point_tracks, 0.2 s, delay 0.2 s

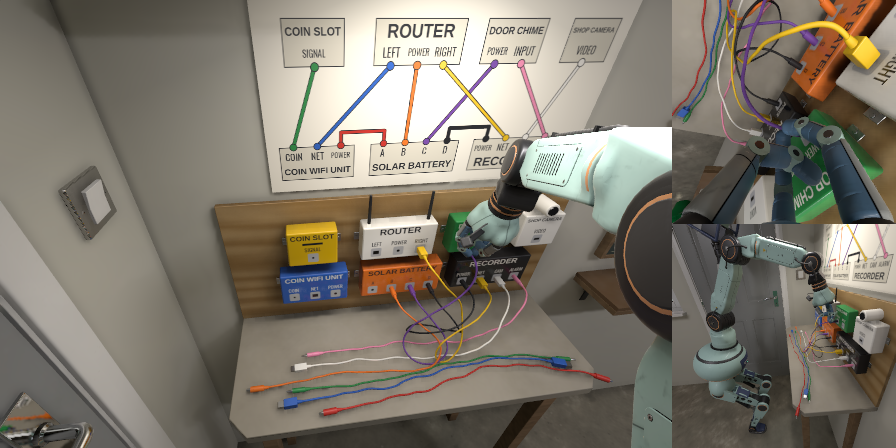R 304 65 677, -3 62 78, -13 -78 62, 12, tips 0 28 100, 7 2 144, -7 3 145. Base. Head -8 34. Camera 1428, 0 -83 -56
0: (495.5, 217.6, 0.583)
1: (474.5, 258.1, 0.667)
2: (468.6, 246.0, 0.687)
3: (0.000, 0.028, 0.100)
4: (0.007, 0.002, 0.144)
5: (-0.007, 0.003, 0.145)
base: (0.000, 0.000, 0.000)
head: (-0.132, 0.595)

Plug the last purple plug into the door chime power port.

0: (496.2, 217.3, 0.581)
1: (475.2, 258.2, 0.664)
2: (469.0, 245.5, 0.685)
4: (-0.003, 0.002, 0.138)
5: (0.003, 0.002, 0.138)
head: (-0.131, 0.597)
